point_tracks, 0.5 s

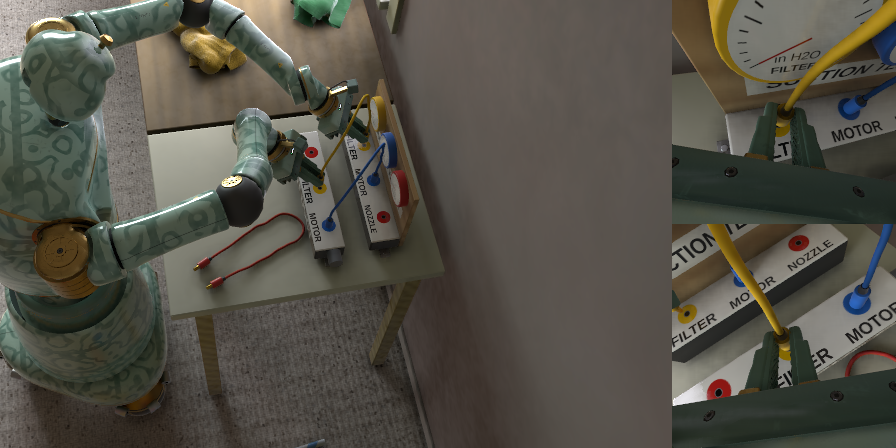R -42 -106 1826, 67 46 59, -18 87 -47, 13. L 64 -212 1892, 67 45 58, -19 87 -46, 15. Base. Camera 1652, 9 -47 -88
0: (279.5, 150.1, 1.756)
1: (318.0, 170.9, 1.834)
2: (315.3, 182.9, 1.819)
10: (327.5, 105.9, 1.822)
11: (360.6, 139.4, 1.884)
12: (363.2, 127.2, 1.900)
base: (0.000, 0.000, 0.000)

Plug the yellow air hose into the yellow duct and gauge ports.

0: (280.1, 154.5, 1.773)
1: (317.7, 177.2, 1.848)
2: (316.1, 184.5, 1.839)
10: (327.8, 110.8, 1.839)
11: (361.0, 141.3, 1.904)
12: (362.4, 134.4, 1.914)
